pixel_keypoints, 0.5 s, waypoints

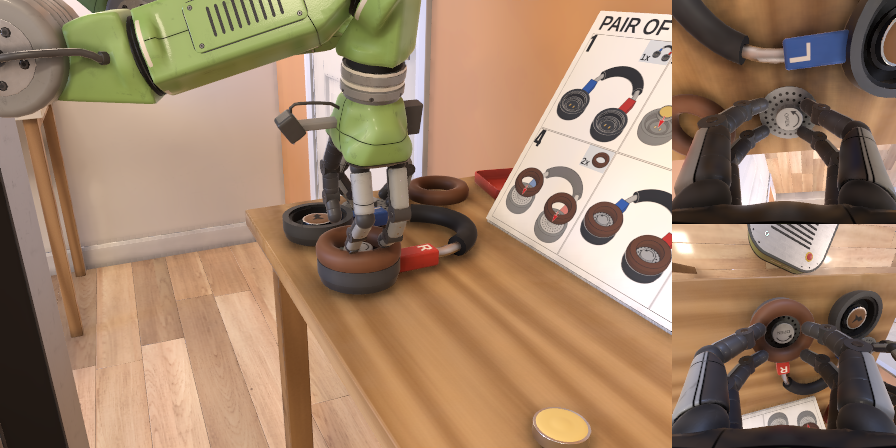R 25 -1 655, -5 81 58, -33 -56 76, 39, tips 18 -27 146, 18 27 147, -18 27 147, -18 -28 147. L 50 -41 892, 3 92 38, -98 11 -19, 34, tips 18 25 147, 18 -25 146, -18 -25 146, -18 24 147. Base. Camera 317, -3 -93 -38

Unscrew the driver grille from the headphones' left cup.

R531356503532533500510480508t500493501i500500500m500500500r500499500 L533336500520460502546456499t500493498i500511497m500511497r500490497 B500500500
